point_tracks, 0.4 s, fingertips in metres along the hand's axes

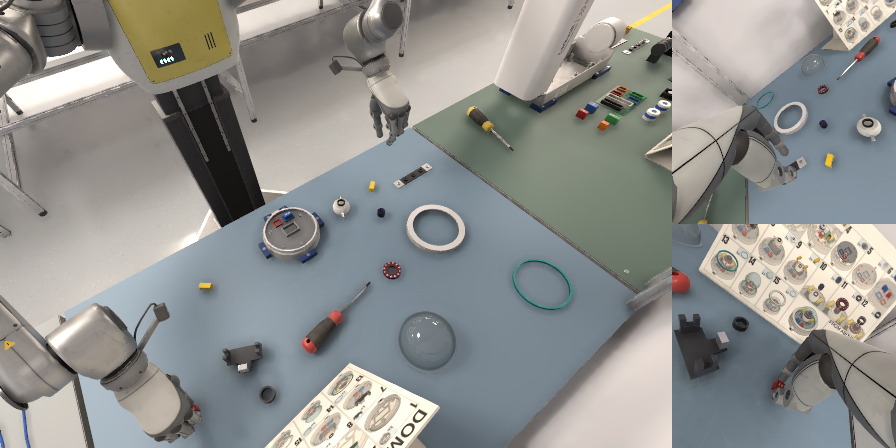R -261 337 614, 4 58 81, 66 59 -46, 3, tips 16 36 134, 17 62 136, 7 47 80, -11 43 72. L 122 -218 845, 4 58 81, -59 -64 49, 9, tips 16 -32 135, 16 -69 136, 7 -47 80, -11 -44 71. Base. Camera 705, -4 -59 -81
0: (160.0, 398.1, 0.516)
1: (187.7, 403.9, 0.619)
2: (193.6, 414.4, 0.608)
3 thumb: (0.016, 0.036, 0.134)
4 index: (0.017, 0.062, 0.136)
5 middle: (0.007, 0.047, 0.080)
6 ring: (-0.011, 0.043, 0.072)
10: (387.8, 92.3, 0.748)
11: (379.9, 132.5, 0.853)
12: (387.6, 138.5, 0.838)
13 thumb: (0.016, -0.032, 0.135)
14 index: (0.016, -0.069, 0.136)
15 middle: (0.007, -0.047, 0.080)
16 ring: (-0.011, -0.044, 0.071)
base: (0.000, 0.000, 0.000)

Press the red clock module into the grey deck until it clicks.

0: (160.0, 398.1, 0.516)
1: (188.0, 404.4, 0.618)
2: (193.3, 413.9, 0.609)
3 thumb: (0.019, 0.063, 0.123)
4 index: (0.022, 0.035, 0.123)
5 middle: (0.007, 0.047, 0.076)
6 ring: (-0.011, 0.043, 0.069)
10: (387.8, 92.4, 0.748)
11: (379.9, 132.5, 0.853)
12: (387.7, 138.6, 0.838)
13 thumb: (0.015, -0.032, 0.135)
15 middle: (0.006, -0.047, 0.079)
16 ring: (-0.011, -0.044, 0.072)
